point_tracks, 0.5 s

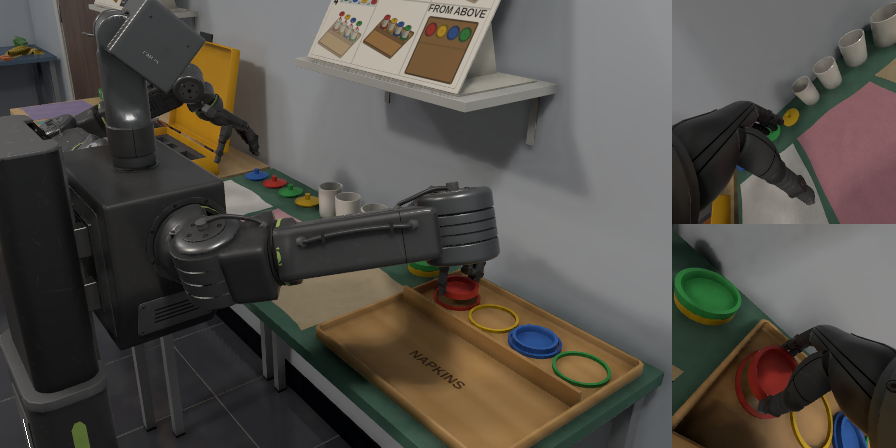R 232 113 1225, 1 91 41, 81 -24 53, 69, tips 13 1 105, 20 84 106, 5 83 105, -8 35 47, -18 35 43. L -229 -159 1491, 0 91 41, -81 24 -53, 81, tips 13 10 103, 18 -89 104, 3 -90 105, -11 -90 102, -24 -88 86. Base. Camera 645, 0 -91 -41
0: (461.4, 224.7, 1.176)
1: (439.6, 289.2, 1.201)
2: (473.2, 275.5, 1.249)
3: (0.013, 0.001, 0.105)
4: (0.020, 0.084, 0.106)
5: (0.005, 0.083, 0.105)
6: (-0.008, 0.035, 0.047)
7: (-0.018, 0.035, 0.043)
10: (232.6, 102.9, 1.442)
11: (216.2, 158.1, 1.464)
12: (255.2, 150.2, 1.518)
13: (0.013, 0.010, 0.103)
14: (0.018, -0.089, 0.104)
15: (0.003, -0.090, 0.105)
16: (-0.011, -0.090, 0.102)
17: (-0.024, -0.088, 0.086)
base: (0.000, 0.000, 0.000)

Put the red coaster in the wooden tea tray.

0: (460.1, 231.7, 1.181)
1: (441.4, 294.6, 1.210)
2: (469.3, 283.0, 1.250)
3: (0.013, 0.013, 0.105)
4: (0.019, 0.080, 0.107)
5: (0.005, 0.074, 0.105)
6: (-0.008, 0.036, 0.047)
10: (232.6, 102.8, 1.442)
11: (216.2, 158.1, 1.464)
12: (255.2, 150.2, 1.517)
